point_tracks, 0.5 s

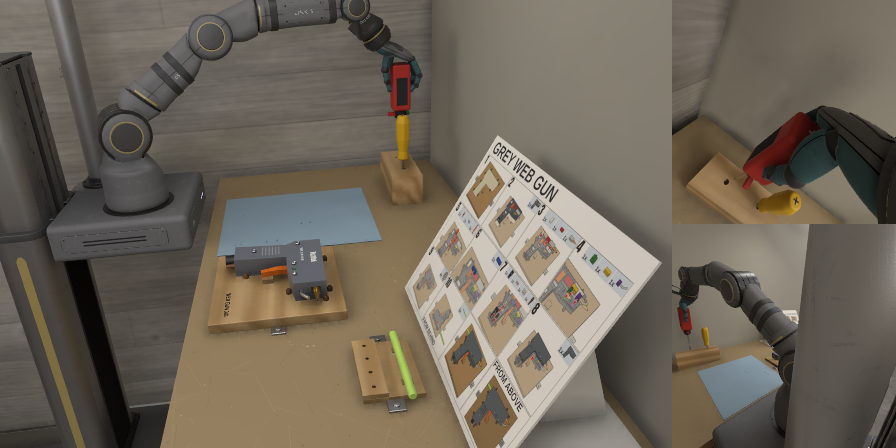R 149 -323 1367, 5 86 51, 100 -8 5, 36, tips 11 17 105, 17 65 105, 3 66 105. Base. Camera 535, -6 -91 -42
0: (399.0, 33.0, 1.306)
1: (386.7, 86.2, 1.366)
2: (410.3, 84.5, 1.369)
3: (0.011, 0.017, 0.105)
4: (0.017, 0.065, 0.105)
5: (0.003, 0.066, 0.105)
base: (0.000, 0.000, 0.000)

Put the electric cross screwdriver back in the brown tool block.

0: (395.1, 37.2, 1.314)
1: (386.4, 89.5, 1.377)
2: (403.5, 88.4, 1.377)
3: (0.014, 0.052, 0.091)
4: (0.017, 0.048, 0.101)
5: (0.003, 0.050, 0.101)
